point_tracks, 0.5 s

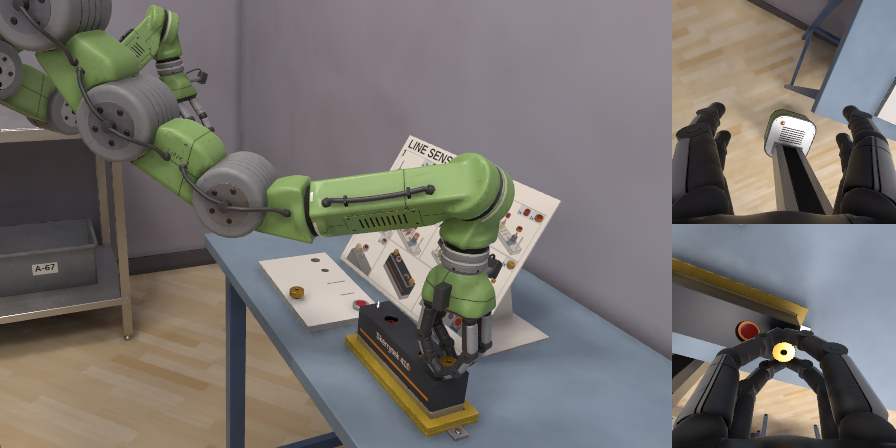R 156 192 896, -6 93 37, 73 30 -61, 0, tips 19 -6 145, 18 3 145, -18 7 146, -18 -3 146. L -347 -202 1521, 15 91 38, 71 16 -69, 126, tips 18 74 147, 18 -74 147, -18 -74 147, -18 74 147. Base. Camera 598, 6 -92 -38
0: (459.5, 284.5, 0.852)
1: (442.0, 359.0, 0.902)
2: (454.1, 365.2, 0.890)
3: (0.019, -0.006, 0.145)
4: (0.018, 0.003, 0.145)
5: (-0.018, 0.007, 0.146)
6: (-0.018, -0.003, 0.146)
10: (173.7, 85.5, 1.476)
11: (204.2, 138.8, 1.471)
12: (169.8, 134.3, 1.571)
13: (0.018, 0.074, 0.147)
14: (0.018, -0.074, 0.147)
15: (-0.018, -0.074, 0.147)
16: (-0.018, 0.074, 0.147)
base: (0.000, 0.000, 0.000)

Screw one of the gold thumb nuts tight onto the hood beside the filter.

0: (458.8, 283.9, 0.851)
1: (434.9, 355.3, 0.909)
2: (459.9, 368.0, 0.884)
3: (0.019, -0.017, 0.147)
4: (0.018, 0.019, 0.147)
5: (-0.018, 0.017, 0.147)
6: (-0.018, -0.017, 0.147)
10: (173.3, 85.4, 1.476)
11: (203.8, 138.7, 1.471)
12: (169.5, 134.3, 1.571)
